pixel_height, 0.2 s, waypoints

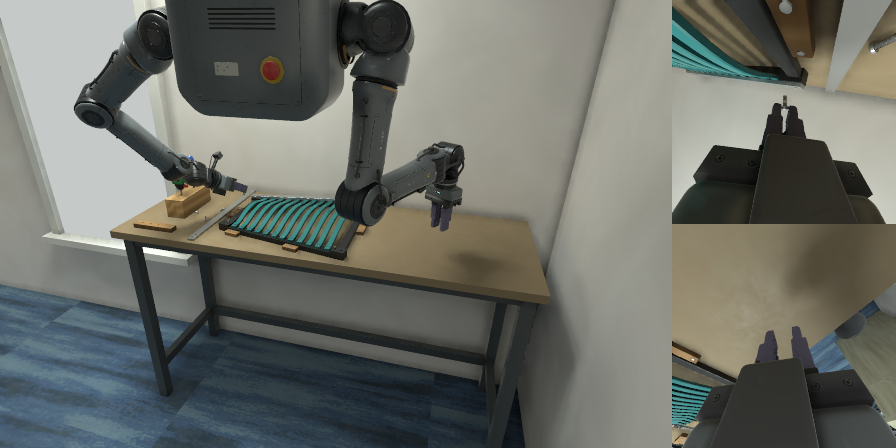R 309 528 1125, 0 100 0, 60 0 -80, 23. L -349 551 1489, 57 48 67, -78 6 63, 10. Base. Camera 641, 0 42 91, 100 0 0

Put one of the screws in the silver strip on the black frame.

R439224113500500500500 L238187087513495499490 B500500500
